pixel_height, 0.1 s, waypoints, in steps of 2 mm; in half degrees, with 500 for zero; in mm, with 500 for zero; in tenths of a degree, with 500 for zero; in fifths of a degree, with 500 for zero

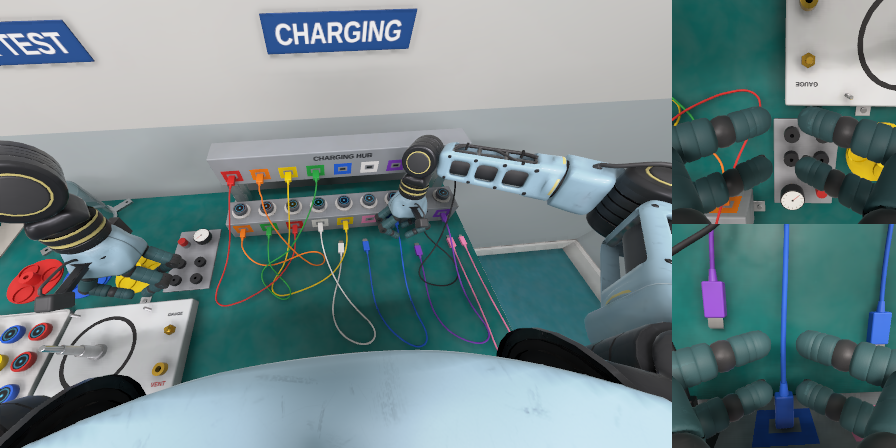R 165 514 295, -3 97 -25, -99 -6 -9, 13, tips 19 -15 109, 19 15 109, -19 15 109, -19 -15 109. L -322 386 115, 2 98 -20, -100 0 -10, 14, tips 19 15 109, 19 -15 109, -19 -15 109, -19 15 109. Base. Head -6 57. Camera 1331, 0 84 54, 100 0 0

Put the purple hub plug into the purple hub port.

R403235421500500500501t500500500i500500500m500500500r500500500 L149287472500500500499t500500500i500500500m500500500r500500500 B500500500
